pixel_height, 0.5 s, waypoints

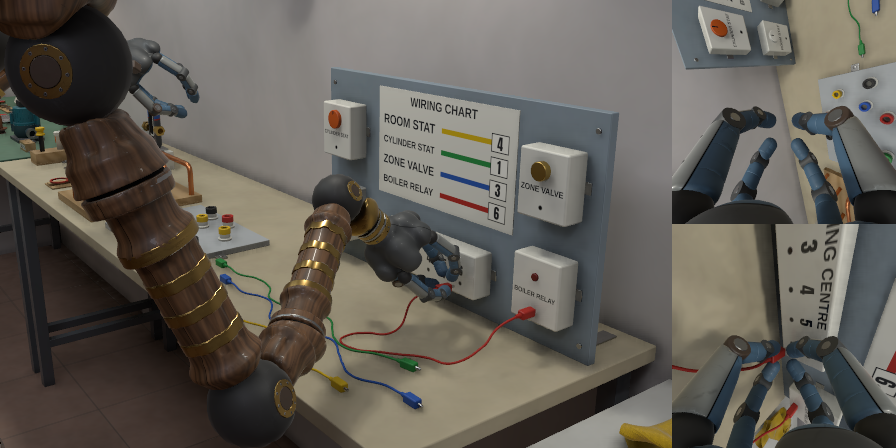R 186 539 1356, 66 64 38, 75 -54 -38, 19, tips 0 -21 179, 18 0 176, 0 18 176, -22 0 179. L -337 283 1779, 72 65 23, -23 54 -81, 38, tips 0 29 179, 29 0 179, 0 -28 179, -29 0 179. Base. Camera 632, 0 30 95, 100 1 0

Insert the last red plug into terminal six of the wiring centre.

R448275094500500500498t500502499i500500500m500500500r504497498 L184101349500500500501t500500499i500500500m500500500r500500500
